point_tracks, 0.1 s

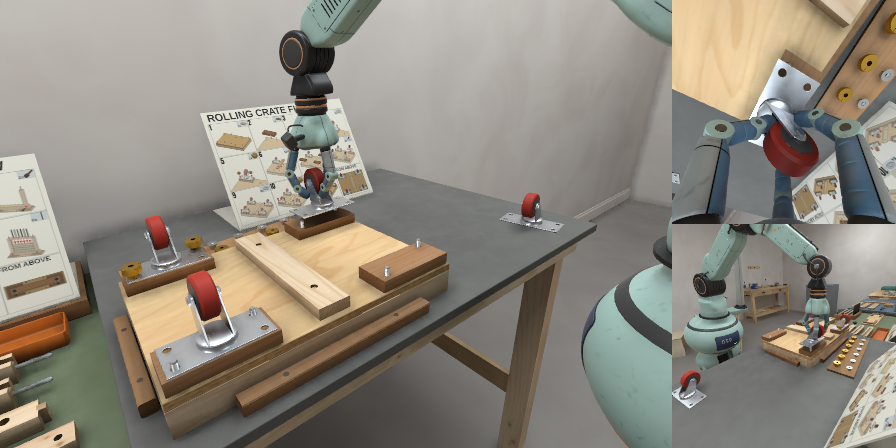R -37 -67 753, 5 92 38, -58 -28 76, 27, tips 0 -19 144, 21 9 145, -21 10 146. Base. Camera 352, -5 -92 -39
0: (312.1, 128.8, 0.707)
1: (323.3, 192.3, 0.735)
2: (310.4, 187.3, 0.771)
3: (0.000, -0.019, 0.144)
4: (0.021, 0.009, 0.145)
5: (-0.021, 0.010, 0.146)
base: (0.000, 0.000, 0.000)

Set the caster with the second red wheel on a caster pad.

0: (311.6, 129.4, 0.707)
1: (320.2, 192.1, 0.740)
2: (311.5, 188.7, 0.764)
3: (0.000, -0.016, 0.143)
4: (0.007, 0.007, 0.140)
5: (-0.007, 0.007, 0.140)
